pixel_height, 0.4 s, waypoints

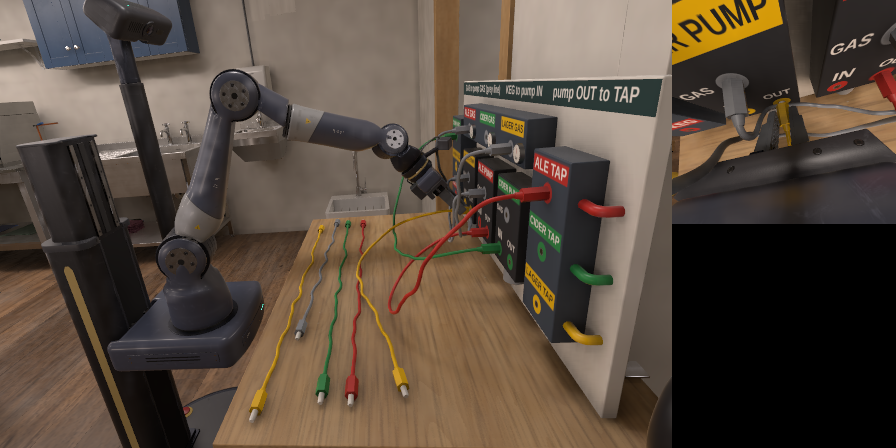R 258 288 835, 67 74 -6, -9 0 -100, 17. Base. Camera 404, -3 34 94, 99 10 0

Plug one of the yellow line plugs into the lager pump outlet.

R467205117500500500483 B499500500
